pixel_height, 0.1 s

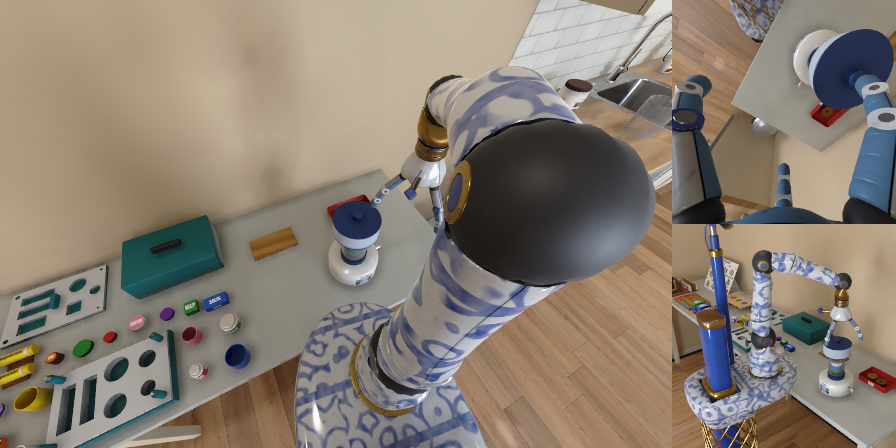R 181 461 413, -1 100 0, -51 -1 86, 142, tips 0 -89 142, 77 44 143, -77 45 142. Base. Head -17 53. Camera 829, 0 80 61, 100 0 0

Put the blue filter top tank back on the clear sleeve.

R427210352500450499500t500500500i500500501m500499501 B500500500
